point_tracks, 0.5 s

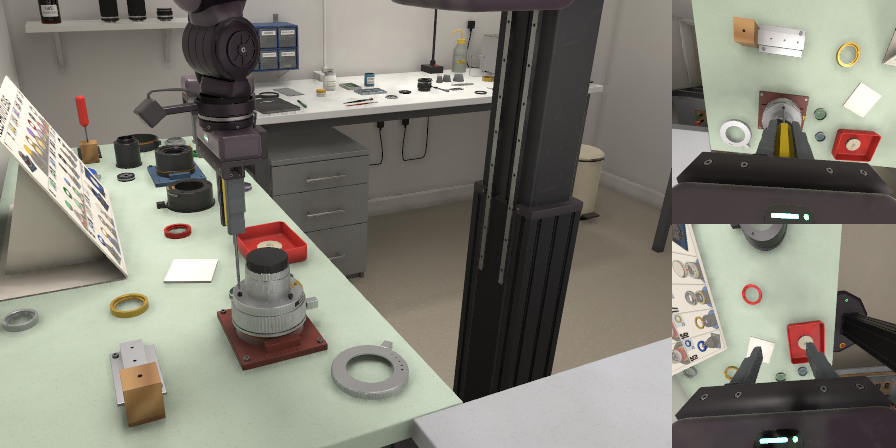R -193 -130 1013, -1 92 40, 92 -15 37, 62. L -128 -5 741, -1 92 40, -43 -36 82, 20. Base. Camera 471, 1 -92 -40
0: (216.4, 74.9, 0.965)
1: (196.8, 149.2, 0.998)
2: (244.6, 144.3, 1.029)
10: (225.4, 123.8, 0.693)
11: (226.9, 213.2, 0.757)
12: (236.2, 224.7, 0.724)
base: (0.000, 0.000, 0.000)

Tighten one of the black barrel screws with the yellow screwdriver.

0: (216.4, 74.9, 0.965)
1: (196.6, 149.1, 0.998)
2: (244.5, 144.3, 1.028)
10: (227.3, 124.9, 0.691)
11: (225.3, 220.2, 0.738)
12: (241.7, 219.9, 0.739)
